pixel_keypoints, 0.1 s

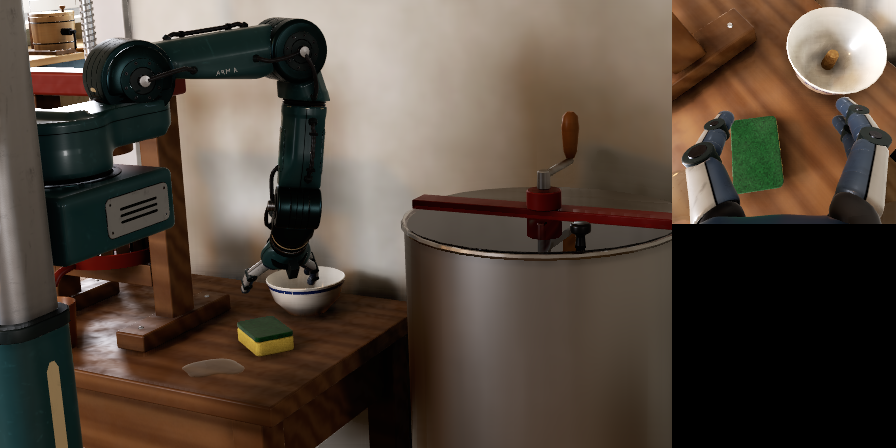R -94 93 1836, -16 52 84, 94 -18 29, 95, tips 0 -55 122, 10 54 123, -10 54 123. Camera 626, -5 -97 -24

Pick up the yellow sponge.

R443553477397613479468597480t500500499i500500500m500500500
